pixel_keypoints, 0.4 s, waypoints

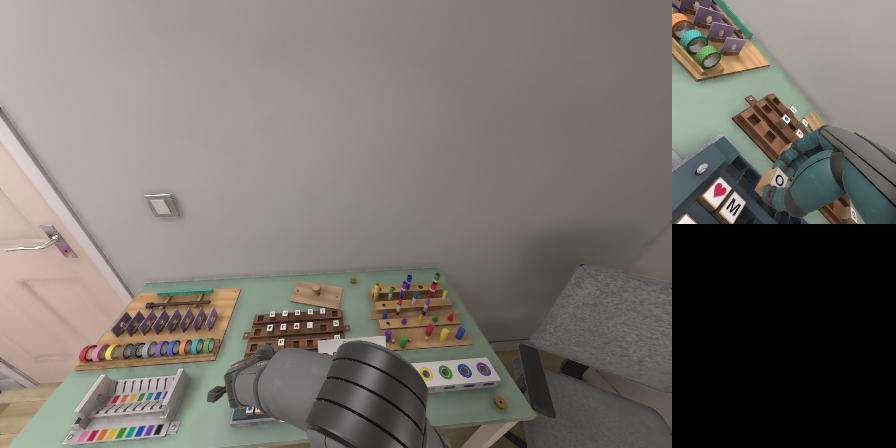R -185 389 596, 0 84 54, -8 -53 84, 17, tips 13 25 104, 18 54 105, 3 54 105. Base. Camera 723, 0 -85 -53

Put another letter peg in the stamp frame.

R423701466431744479432730460t501518493i499488496m500493497 B500500500
